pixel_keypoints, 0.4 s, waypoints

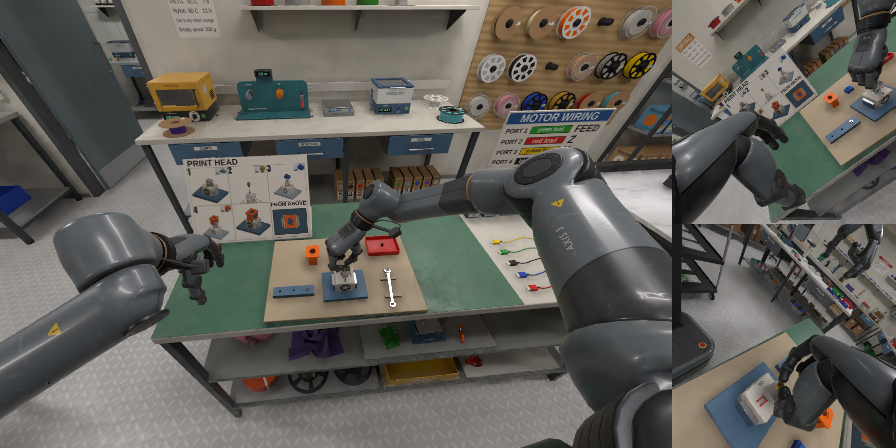R 19 119 715, 0 75 66, -91 27 -31, 0, tips 17 34 108, 24 53 110, 6 45 65, -13 42 58. L -249 106 494, 0 75 66, 7 66 -75, 69, tips 17 -4 124, 27 -89 125, 6 -90 125, -13 -40 66. Camera 668, 0 -75 -66

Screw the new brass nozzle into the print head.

R507516503512562496501560510t501508497i500493496m500500499r500501499 L348513501364607505378554497t500501500i500500500m500500500r500500500
